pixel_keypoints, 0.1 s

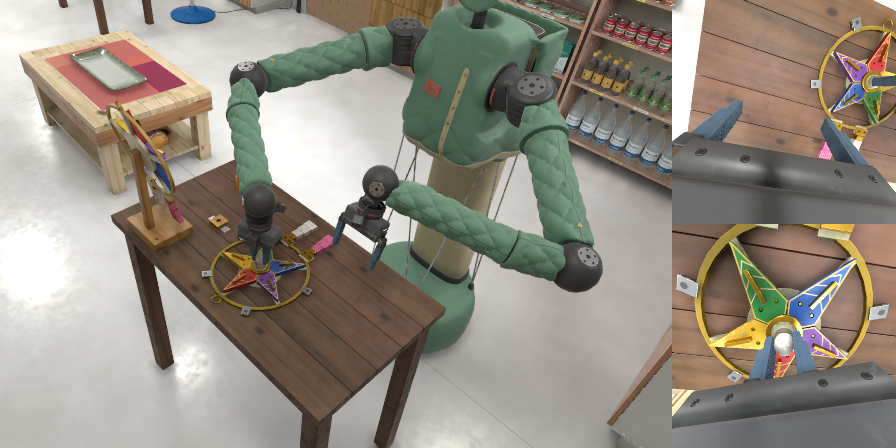R -213 95 1520, -8 74 67, 91 32 -26, 24. L 47 73 1404, -29 82 49, -74 -52 42, 110. Base. Camera 1159, 8 -74 -66

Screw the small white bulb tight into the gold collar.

R423502501420543503427554498 L532483500 B500500500
